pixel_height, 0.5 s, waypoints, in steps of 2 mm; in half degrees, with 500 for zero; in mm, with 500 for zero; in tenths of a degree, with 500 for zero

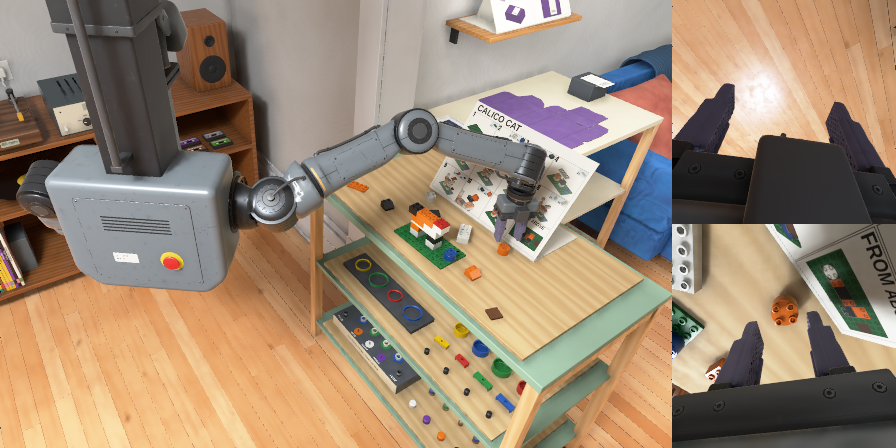R 485 900 1092, 0 100 -1, 99 0 11, 45. L -494 1153 1428, 0 100 0, 100 0 -8, 94. Base. Camera 1755, 2 62 78, 100 -2 0

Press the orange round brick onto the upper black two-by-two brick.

R506237423500500499500 L184223301
